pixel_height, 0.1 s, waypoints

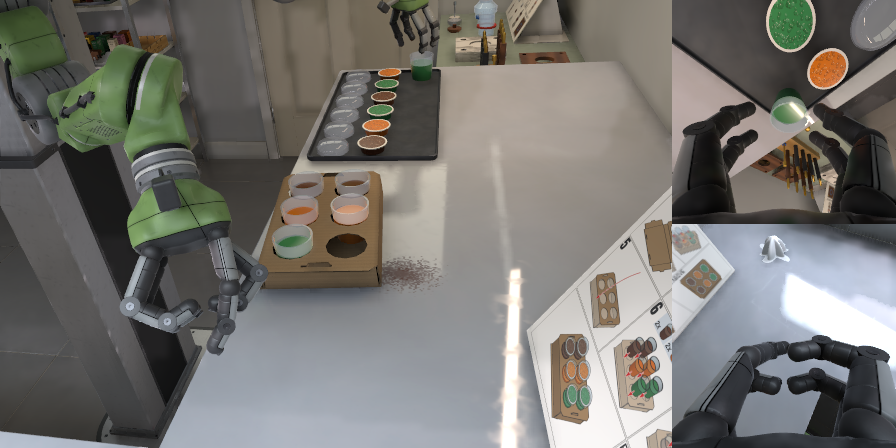R -147 364 360, 24 71 -66, -94 0 -34, 0, tips 0 0 147, 18 11 108, -18 11 108, -18 -11 108. L 163 438 1424, 16 98 10, -54 0 84, 63, tips 19 40 146, 18 -40 146, -18 -40 146, -18 40 146. Base. Camera 545, -5 56 82, 100 9 0

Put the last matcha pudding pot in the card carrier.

R212339181500499499500t500500500i500500500m500500500r500500500 L417038108501494498499t500500500i500500500m500500500r500500500 B500500500
